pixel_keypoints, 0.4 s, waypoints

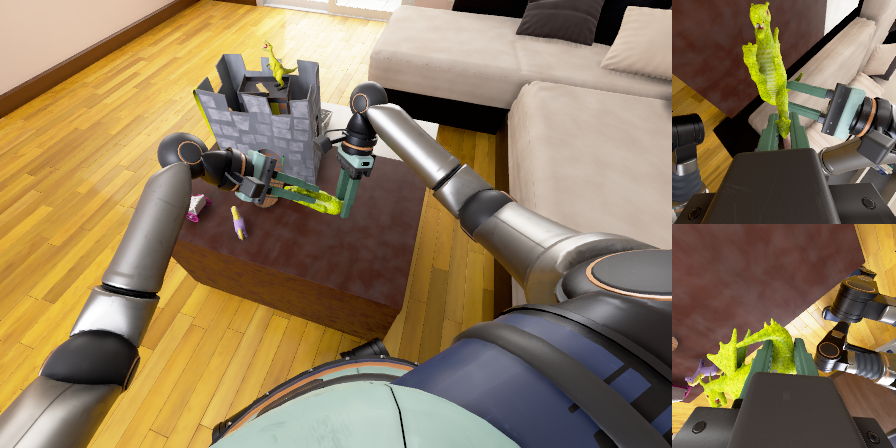R 13 -36 635, -20 80 56, 43 59 -69, 24. L -50 -60 557, 74 16 65, 34 -93 -15, 12. Camera 1109, 0 -58 -82

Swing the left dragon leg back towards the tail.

R517401499503471487506478513 L437443437484450489480467486
